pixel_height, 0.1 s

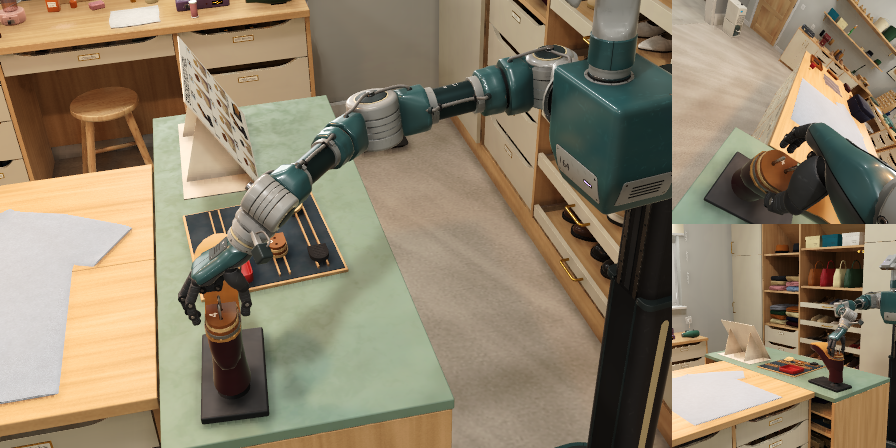R -252 930 1137, 0 100 -1, -99 0 -11, 67, tips 15 6 125, 24 88 125, 7 88 125, -10 41 66, -21 39 60. Base. Camera 1129, -3 56 83, 100 6 0

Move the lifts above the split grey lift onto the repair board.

R220316187500500500501t500500500i500499500m500500500r500500500l500500500 B500500500
